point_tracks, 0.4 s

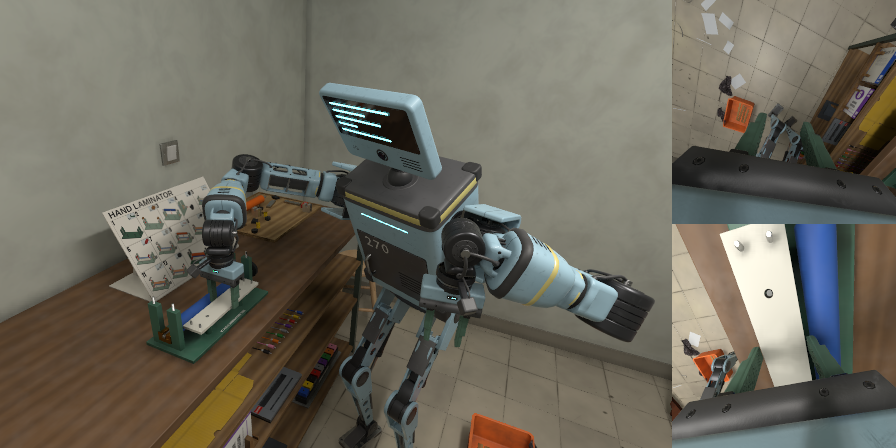R -313 213 1067, -5 91 40, -92 -20 33, 62. L 211 222 756, -5 91 41, -96 -15 22, 48. Base. Camera 719, 5 -91 -41
0: (220.2, 261.8, 1.019)
1: (235.4, 303.2, 1.054)
2: (211.2, 295.4, 1.081)
10: (452.4, 283.8, 0.707)
11: (424.0, 331.4, 0.763)
12: (459.3, 338.9, 0.748)
base: (0.000, 0.000, 0.000)

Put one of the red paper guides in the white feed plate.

0: (219.5, 253.4, 1.009)
1: (234.9, 295.5, 1.043)
2: (210.5, 287.8, 1.071)
10: (452.4, 283.7, 0.707)
11: (424.0, 331.3, 0.763)
12: (459.2, 338.8, 0.748)
